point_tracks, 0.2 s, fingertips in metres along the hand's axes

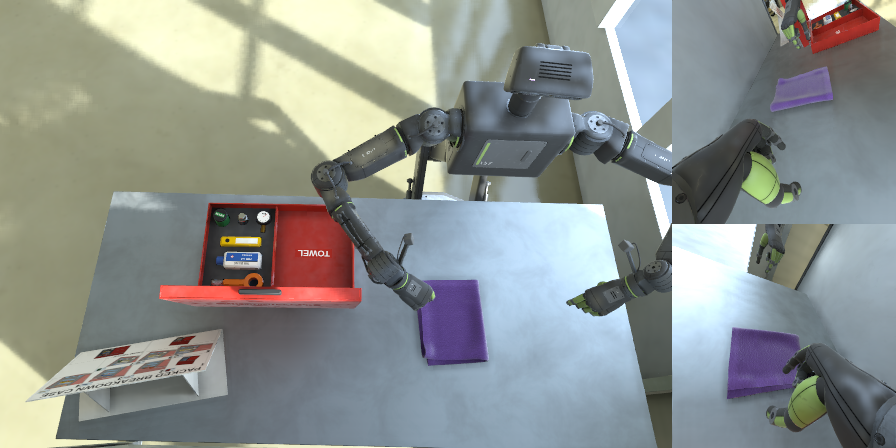R 231 196 1349, 8 26 96, 85 48 -20, 35, tips 15 13 124, 15 82 125, 7 43 74, -10 40 66, -21 39 60. L 701 210 1352, -10 25 96, 89 -42 20, 35, tips 15 -13 124, 15 -81 125, 6 -44 75, -10 -41 66, -22 -39 59. Base. Camera 2278, 2 -40 -92
0: (419.4, 285.7, 1.233)
1: (407.0, 286.3, 1.354)
2: (423.9, 296.1, 1.344)
3 thumb: (0.015, 0.013, 0.124)
4 index: (0.015, 0.082, 0.125)
5 middle: (0.007, 0.043, 0.074)
6 ring: (-0.010, 0.040, 0.066)
7 little: (-0.021, 0.039, 0.060)
10: (605.8, 291.5, 1.236)
11: (586.0, 291.9, 1.357)
12: (571.1, 300.4, 1.346)
13 thumb: (0.015, -0.013, 0.124)
14 index: (0.015, -0.081, 0.125)
15 middle: (0.006, -0.044, 0.075)
16 ring: (-0.010, -0.041, 0.066)
17 little: (-0.022, -0.039, 0.059)
base: (0.000, 0.000, 0.000)

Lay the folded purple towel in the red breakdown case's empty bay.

0: (421.2, 285.6, 1.236)
1: (408.8, 286.3, 1.357)
2: (425.9, 296.0, 1.345)
7 little: (-0.021, 0.040, 0.059)
10: (594.4, 296.3, 1.237)
11: (576.4, 297.2, 1.358)
12: (560.9, 304.9, 1.348)
16 ring: (-0.010, -0.041, 0.065)
